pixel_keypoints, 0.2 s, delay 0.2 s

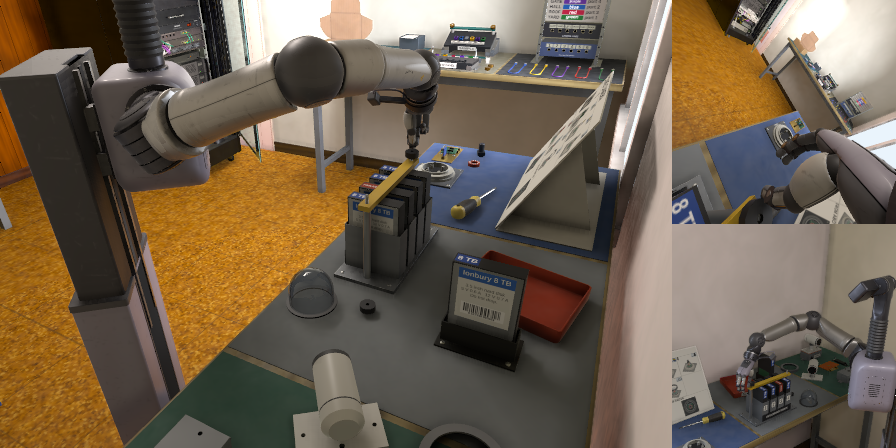R 162 -168 1033, 3 87 50, 20 -49 85, 36, tips 10 16 104, 20 65 106, 5 65 105, -8 34 55. Base. Camera 554, -3 -87 -50

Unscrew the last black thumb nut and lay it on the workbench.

R574301475569396474575380479t504497500i500500500m500500500r500500500 B500500500
